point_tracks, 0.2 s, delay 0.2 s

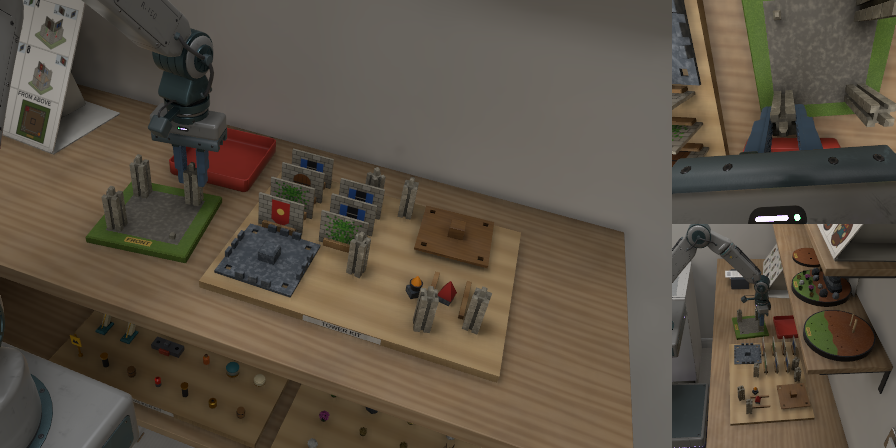R -243 -81 1039, -9 77 63, -98 -18 9, 23. Camera 685, 9 -77 -63
0: (187.1, 112.8, 0.963)
1: (204.1, 177.6, 1.036)
2: (179.7, 173.1, 1.041)

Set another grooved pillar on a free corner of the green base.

0: (187.5, 116.5, 0.967)
1: (197.9, 179.6, 1.042)
2: (186.6, 177.5, 1.044)
